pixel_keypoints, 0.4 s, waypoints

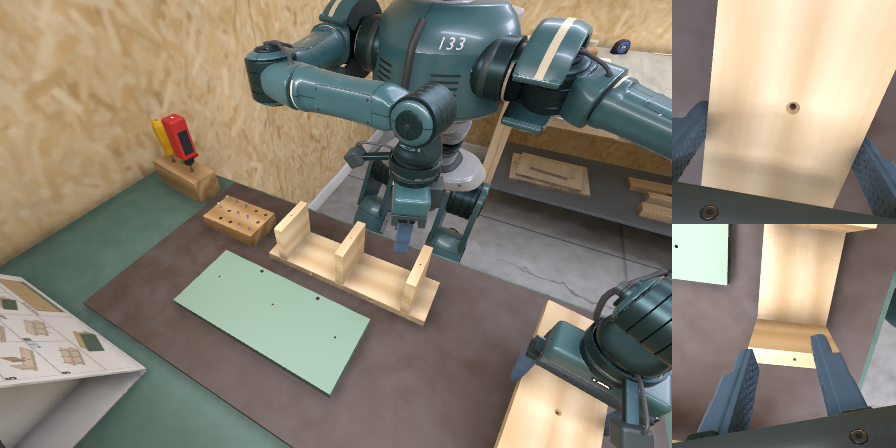R 108 18 534, 2 71 70, 15 -70 70, 40. L 306 235 440, 2 71 70, -79 -42 45, 100. Base. Camera 1429, -2 -72 -70

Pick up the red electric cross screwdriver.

R547353455541486438539432483 L756616446669650462751738449 B500500500
